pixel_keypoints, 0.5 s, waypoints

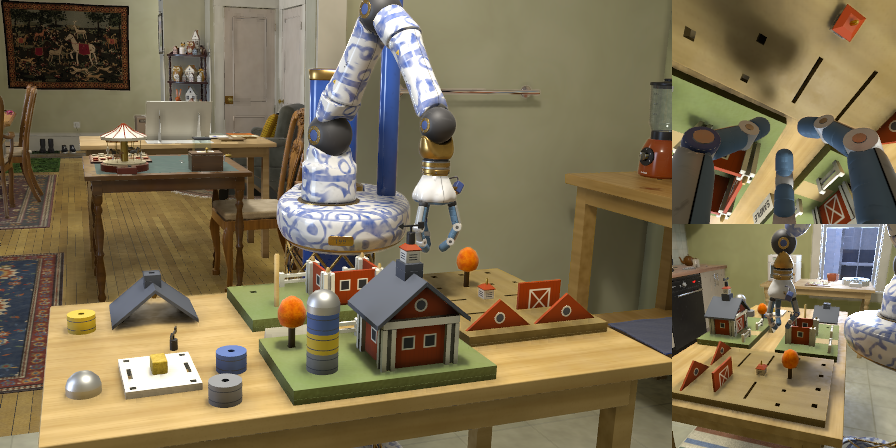R 204 43 1583, -3 99 17, 31 17 -94, 30, tips 0 -23 146, 20 11 147, -20 12 147. Base. Camera 488, 2 -98 -21

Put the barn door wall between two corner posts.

R691472477679551482694561478t500500500i500500500m500500500 B500500500
